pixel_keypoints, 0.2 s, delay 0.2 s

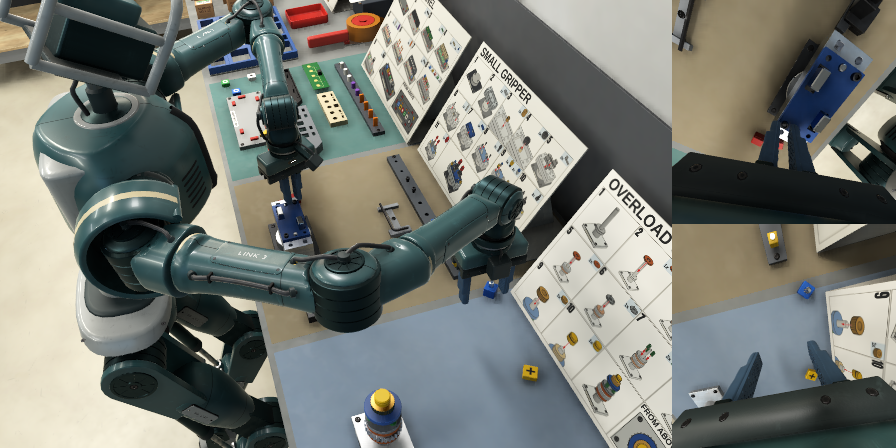R 255 115 1055, 7 72 69, 96 -23 14, 63. L -92 -60 1296, 7 72 69, -84 42 -35, 13. Base. Camera 938, -7 -72 -69

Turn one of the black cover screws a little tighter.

R653525500 L449392503452462504460456501 B500500500
